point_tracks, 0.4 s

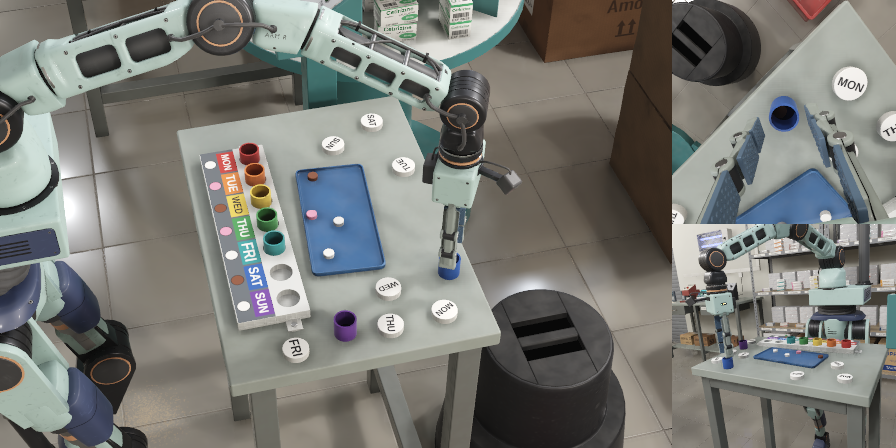R 181 31 1750, 1 72 70, -27 67 -69, 49. Camera 1329, -1 -71 -71
0: (456.2, 185.7, 1.667)
1: (455.4, 227.7, 1.774)
2: (446.5, 257.7, 1.727)

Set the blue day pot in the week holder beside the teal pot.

0: (455.4, 188.3, 1.671)
1: (454.6, 230.1, 1.778)
2: (445.6, 260.0, 1.731)
